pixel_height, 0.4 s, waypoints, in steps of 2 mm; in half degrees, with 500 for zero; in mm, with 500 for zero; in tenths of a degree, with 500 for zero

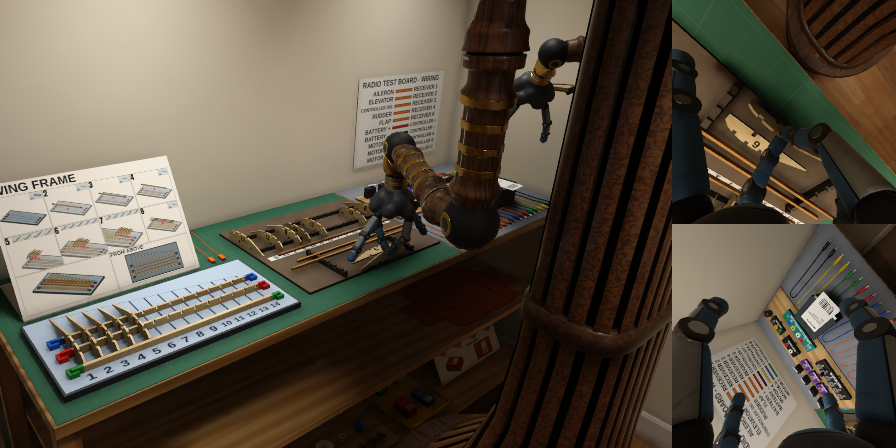R 609 391 1829, -2 77 64, -75 41 -51, 195, tips 0 -110 179, 109 0 179, 0 109 179, -109 0 179. L 180 678 1400, 0 100 0, 66 0 -75, 0, tips 0 8 177, 141 0 162, -1 -8 177, -140 0 162. Base. Camera 1483, 2 40 92, 100 -5 0

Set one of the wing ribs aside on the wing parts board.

R517115546500500499500t500500500i500500500m500500500r500500500 L388244408500500500500t500472478i487500509m501540464r512500508 B500499500
